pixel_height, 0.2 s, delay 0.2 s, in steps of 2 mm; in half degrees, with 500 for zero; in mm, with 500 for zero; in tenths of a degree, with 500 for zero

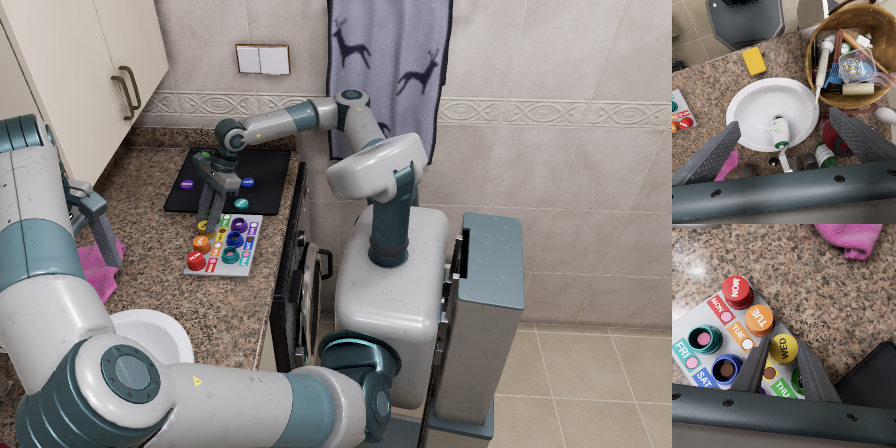R -364 984 1093, -35 89 -30, -64 0 76, 40. L -377 618 533, 0 100 0, -22 0 -98, 128. Base. Camera 1918, -1 67 74, 100 1 0

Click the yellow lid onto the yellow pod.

R205226461509500489488 L087292650500500500500 B500500500
